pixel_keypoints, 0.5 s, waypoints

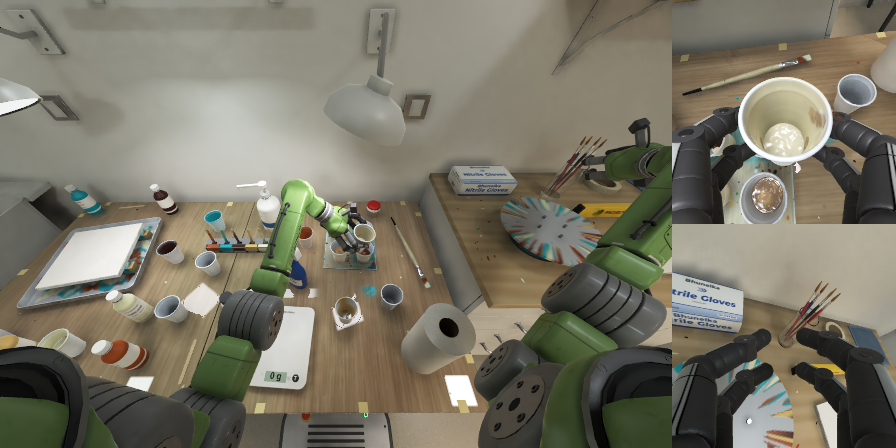R 700 -162 589, 36 -25 90, 88 -24 -42, 22, tips 18 -19 146, 18 19 146, -18 19 146, -18 -19 146. L 80 45 717, 71 48 52, -10 79 -60, 49, tips 18 33 146, 18 -32 146, -18 -30 146, -18 30 146. Base. Head 0 48. Camera 753, 0 -67 -75

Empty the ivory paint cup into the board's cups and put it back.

R803407498756410496772403501t500500500i500500500m500500500r500500500 L500479539514517588515496563t500496499i500506498m500504499r500496499
